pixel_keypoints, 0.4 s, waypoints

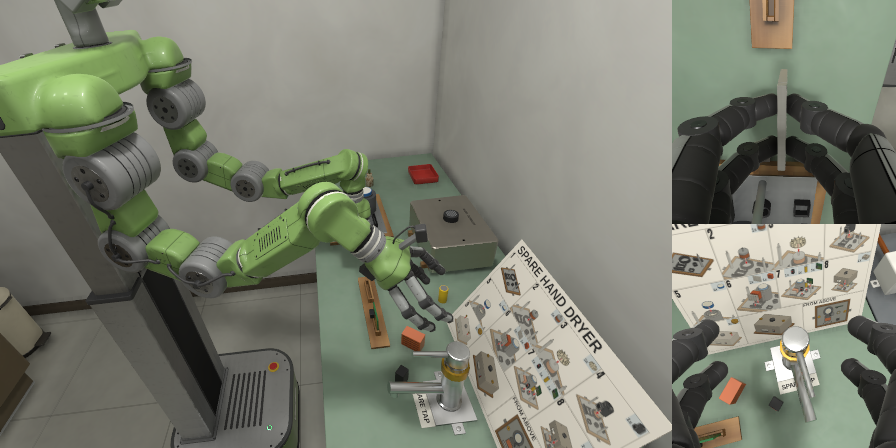R 175 128 644, 75 59 31, -13 59 -80, 94, tips 19 -55 147, 18 55 147, -18 55 147, -18 -55 147. L 63 49 1109, 9 82 57, -99 12 -2, 0, tips 19 7 146, 18 -10 146, -18 -9 146, -18 7 146. Base. Camera 807, -8 -81 -58

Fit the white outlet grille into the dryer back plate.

R549550500594571503599645496t500500500i500500500m500500500 L504429612505476607507475606t500487494i500518491m500520490r500481490 B500500500
